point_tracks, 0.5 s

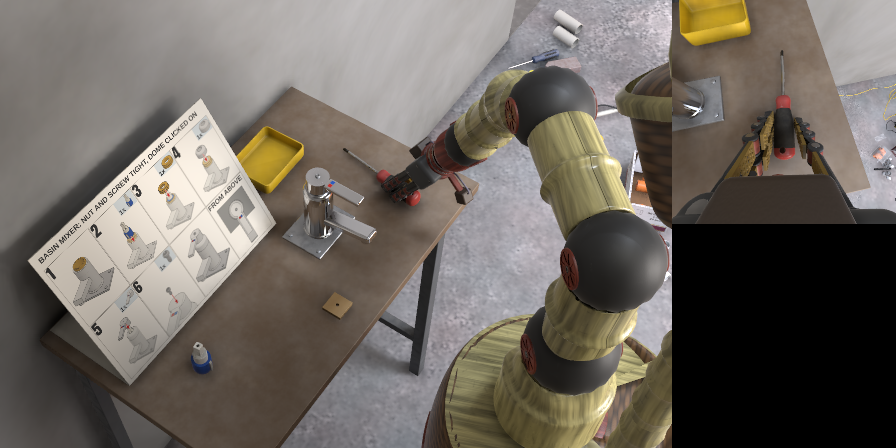R 127 -78 1858, -35 22 91, 70 -58 41, 32. Base. Camera 1493, 0 -58 -81
0: (426.7, 166.3, 1.749)
1: (390.8, 190.6, 1.847)
2: (408.7, 175.7, 1.868)
base: (0.000, 0.000, 0.000)

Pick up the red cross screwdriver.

0: (428.1, 155.0, 1.723)
1: (393.7, 179.2, 1.824)
2: (408.2, 167.0, 1.841)
